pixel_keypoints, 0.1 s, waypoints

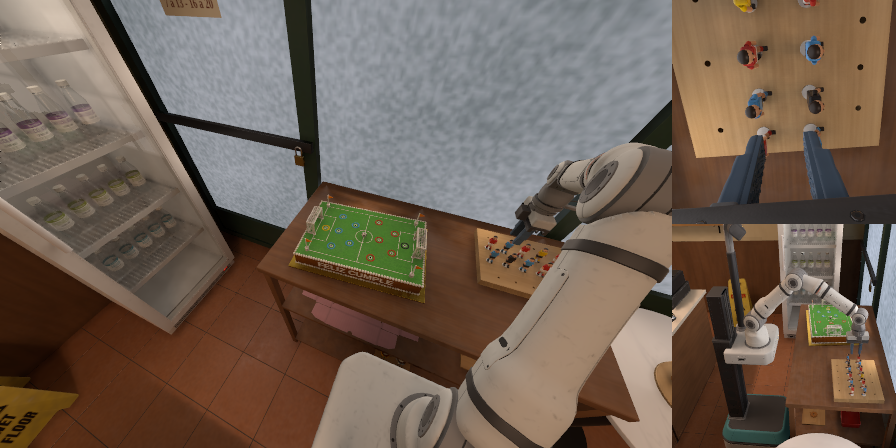R 575 40 713, -1 69 72, -34 68 -65, 30. Base. Camera 679, 0 -69 -72

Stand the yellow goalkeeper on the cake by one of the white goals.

R739487504707517508713538498 B500500500
